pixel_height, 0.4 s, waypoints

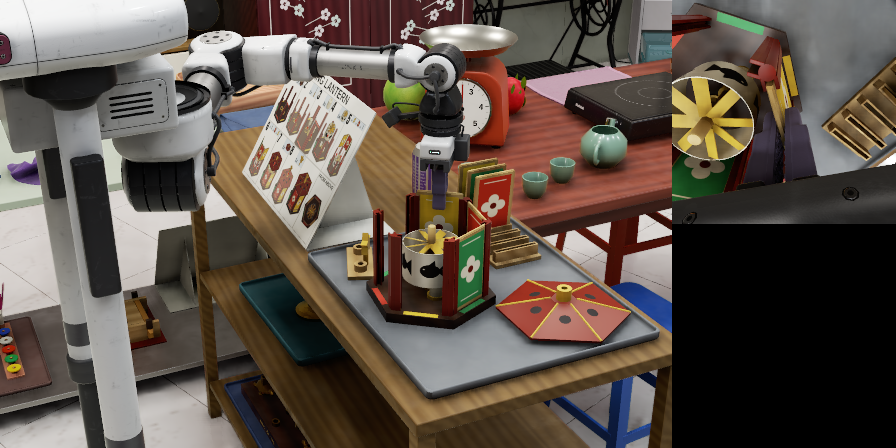R 152 748 1622, 1 100 0, 25 0 97, 4. Base. Camera 894, -1 44 90, 100 2 0

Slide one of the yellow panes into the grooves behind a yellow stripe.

R438205135500500500512 B500500500
